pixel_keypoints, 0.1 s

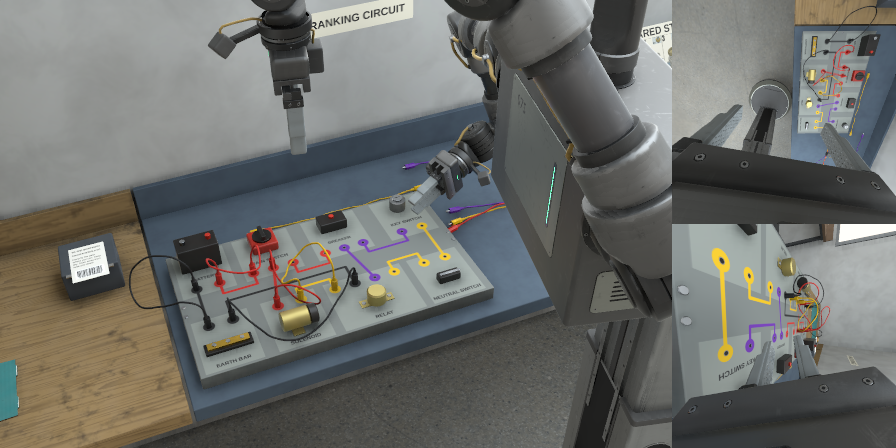R 177 -44 1674, -71 68 -18, -25 -49 -84, 28. L -57 -141 1048, 6 78 63, -12 -62 78, 110. Base. Camera 1135, -5 -78 -63

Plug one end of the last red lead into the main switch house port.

R624408509588468511590459507 L450226500 B500500500
